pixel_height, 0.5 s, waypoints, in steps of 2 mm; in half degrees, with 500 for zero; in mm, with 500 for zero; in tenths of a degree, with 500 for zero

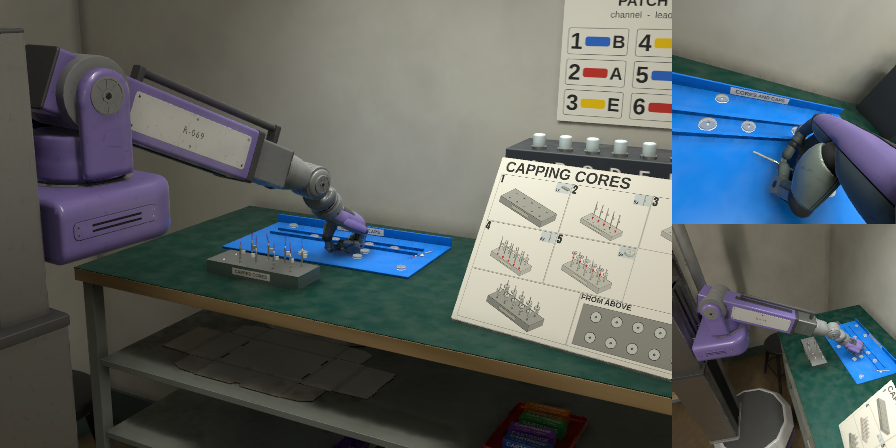R 13 539 1776, -11 96 25, 85 -4 52, 0, tips 18 38 104, 19 58 104, 7 36 87, -9 31 79, -18 32 70. Base. Camera 1341, 0 26 97, 100 0 0

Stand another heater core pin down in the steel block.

R340250402500500500501t500502499i500496498m500497493r500498494l501499493 B500500500
